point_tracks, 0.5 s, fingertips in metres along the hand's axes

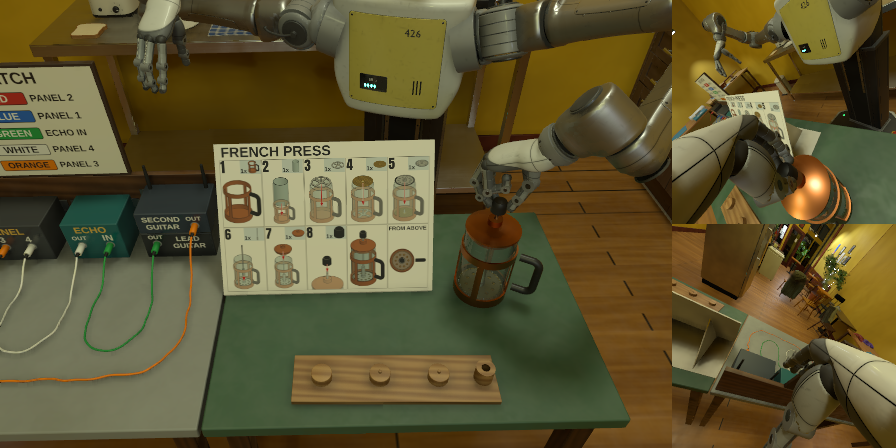R -336 -315 1073, 2 74 67, -30 64 -71, 104, tips 9 -10 133, 25 112 135, 7 113 135, -11 113 131. L 288 -40 896, 2 74 67, 83 36 -43, 18, tips 16 -34 134, 26 -66 135, 6 -70 135, -11 -47 60. Base. Camera 803, -2 -74 -67
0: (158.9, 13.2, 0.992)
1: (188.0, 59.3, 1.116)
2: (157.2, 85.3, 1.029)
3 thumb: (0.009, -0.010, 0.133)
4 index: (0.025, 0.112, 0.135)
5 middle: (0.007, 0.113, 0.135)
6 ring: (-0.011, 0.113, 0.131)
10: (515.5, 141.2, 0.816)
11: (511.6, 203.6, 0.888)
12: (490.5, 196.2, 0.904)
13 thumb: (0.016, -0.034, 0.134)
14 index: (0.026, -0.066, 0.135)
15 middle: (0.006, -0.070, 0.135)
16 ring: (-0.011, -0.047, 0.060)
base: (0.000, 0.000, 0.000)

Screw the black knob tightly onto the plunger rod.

0: (158.6, 13.5, 0.992)
1: (187.8, 59.5, 1.116)
2: (156.9, 85.6, 1.029)
10: (515.1, 144.2, 0.819)
11: (504.6, 206.4, 0.891)
12: (495.8, 199.1, 0.906)
13 thumb: (0.011, -0.069, 0.118)
14 index: (0.023, -0.053, 0.130)
15 middle: (0.006, -0.048, 0.125)
